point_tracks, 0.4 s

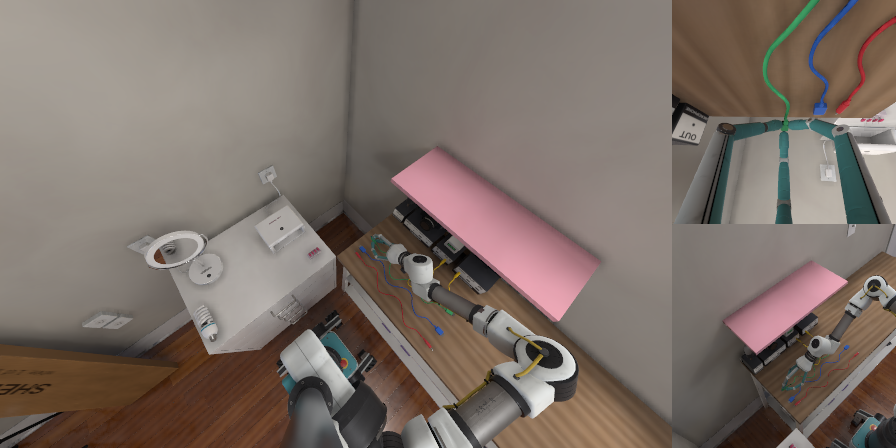R 181 78 1032, -38 -26 89, -92 3 -38, 11, tips 0 -9 199, 9 9 199, -11 6 200. Base. Camera 1758, 0 -47 -89
0: (389.9, 249.4, 0.925)
1: (377.2, 239.8, 1.038)
2: (371.5, 240.2, 1.026)
3: (0.000, -0.009, 0.199)
4: (0.009, 0.009, 0.199)
5: (-0.011, 0.006, 0.200)
base: (0.000, 0.000, 0.000)

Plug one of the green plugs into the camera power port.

0: (393.8, 254.0, 0.908)
1: (385.6, 242.3, 1.022)
2: (381.7, 241.3, 1.017)
3: (0.000, 0.000, 0.196)
4: (0.000, -0.004, 0.194)
